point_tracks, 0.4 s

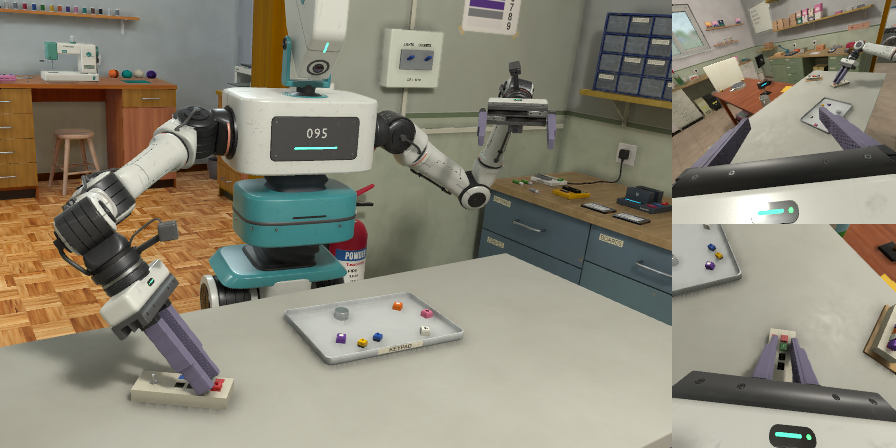R -181 211 880, 55 81 22, -6 30 -95, 23. L 375 -175 1329, -24 55 -80, -97 -8 24, 128. Base. Camera 518, 7 -95 -30
0: (150.4, 308.3, 0.854)
1: (207.7, 367.7, 0.901)
2: (199.7, 384.3, 0.860)
10: (515.7, 114.8, 1.425)
11: (478.5, 137.2, 1.347)
12: (552.0, 140.7, 1.312)
base: (0.000, 0.000, 0.000)

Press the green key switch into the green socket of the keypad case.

0: (150.3, 309.1, 0.852)
1: (207.9, 368.3, 0.899)
2: (199.8, 385.2, 0.858)
10: (515.9, 114.7, 1.424)
11: (478.6, 137.1, 1.346)
12: (552.2, 140.7, 1.310)
